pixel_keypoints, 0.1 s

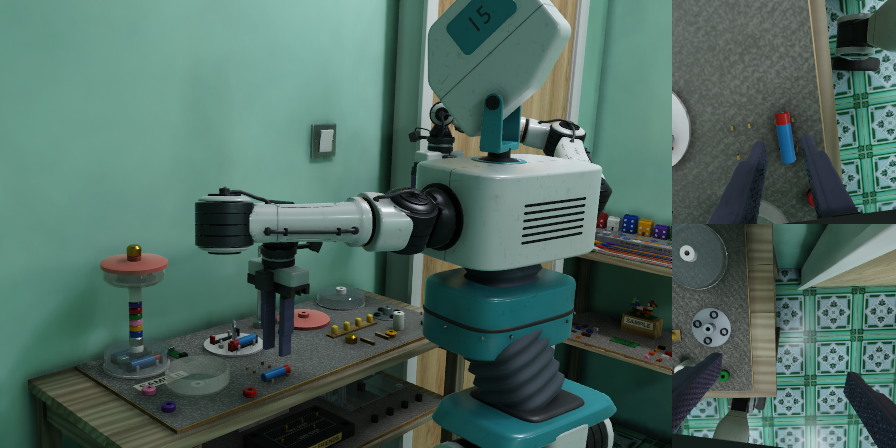R 255 -22 1904, -4 98 21, 81 -10 58, 128. L -116 239 1460, -3 98 22, 72 17 -68, 36. Base. Camera 621, 3 -98 -21

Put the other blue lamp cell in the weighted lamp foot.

R601417500 L441596500450689500431677500 B500500500
